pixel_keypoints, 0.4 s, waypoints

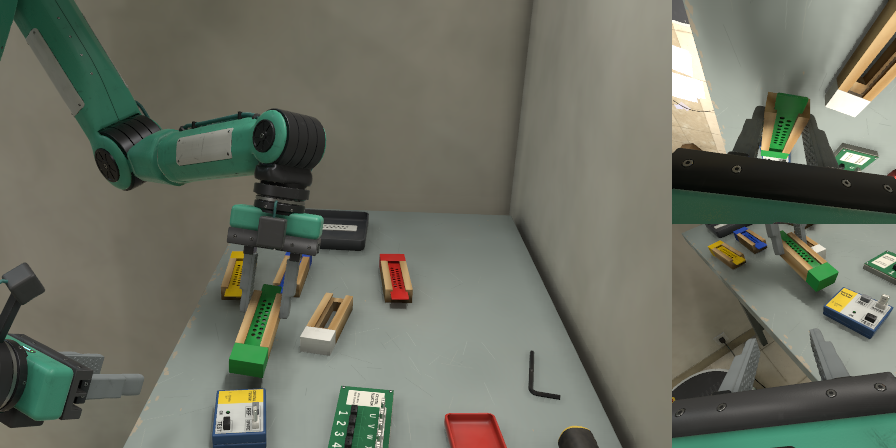R -236 157 736, 51 17 84, 82 22 -54, 54. L -89 102 886, -14 99 6, 99 15 -6, 39. Camera 1304, 2 -93 -37

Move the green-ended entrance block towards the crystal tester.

R172723500 L411497488399645460368628484
